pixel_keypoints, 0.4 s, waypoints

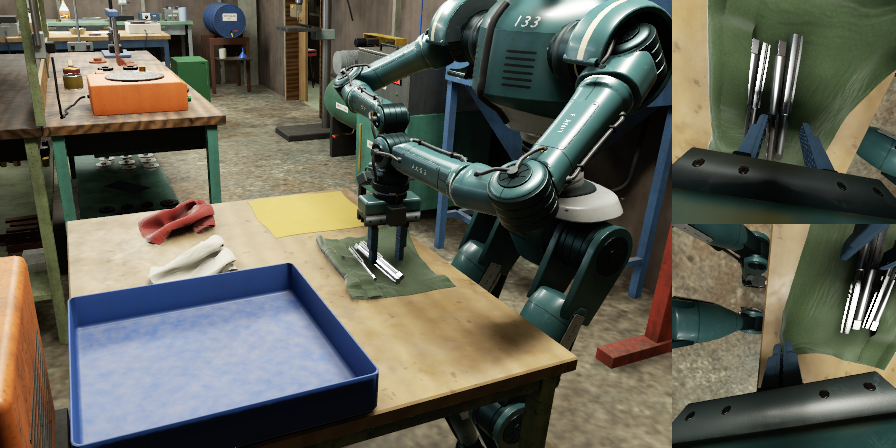R 128 -19 1325, 6 97 22, -72 19 -66, 2. L 97 60 1184, -3 93 37, 95 -9 30, 44. Base. Camera 518, 2 -93 -37

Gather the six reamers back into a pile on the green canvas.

R555404501560484498555487502 L549458509560542508532546509 B500500500
